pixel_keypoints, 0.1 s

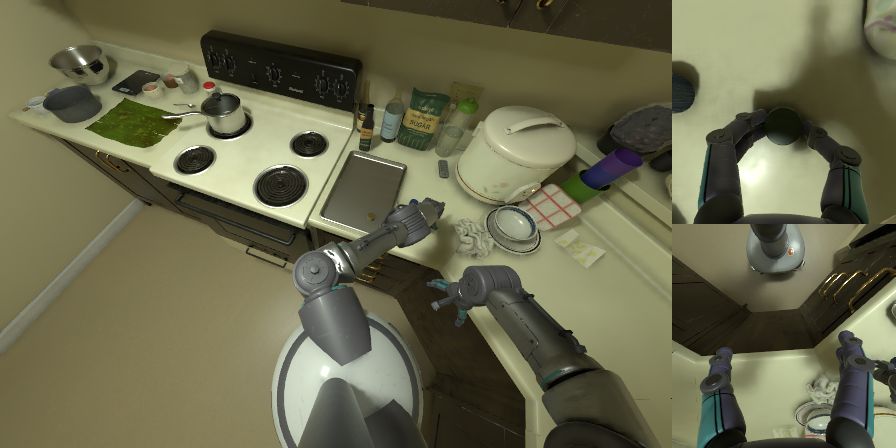R 252 180 517, 0 48 88, -40 -80 44, 83, tips 0 -50 96, 8 49 97, -8 49 97. L 351 -3 854, 32 24 92, 57 72 -39, 27, tips 0 19 96, 8 -19 97, -8 -19 97. Camera 765, 0 -48 -88

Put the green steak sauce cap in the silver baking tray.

L592480485593498491587490483t500485495i500512497m500511497
